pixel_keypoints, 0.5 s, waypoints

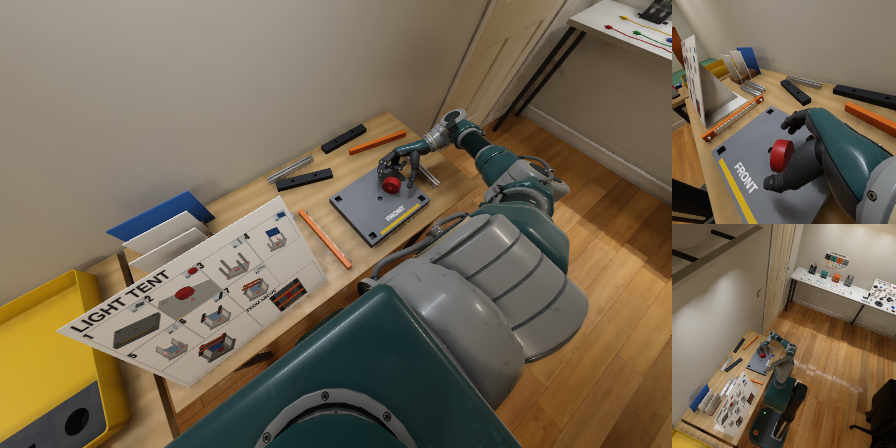R 188 -143 711, -31 91 27, -91 -37 18, 80, tips 15 -1 125, 24 94 126, 6 94 125, -10 40 66, -21 39 60. Base. Head -35 63. Camera 662, 0 -44 -90

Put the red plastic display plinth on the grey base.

R571384532569445532543432529t500501500i500499500m500499500l500500500 B500500500
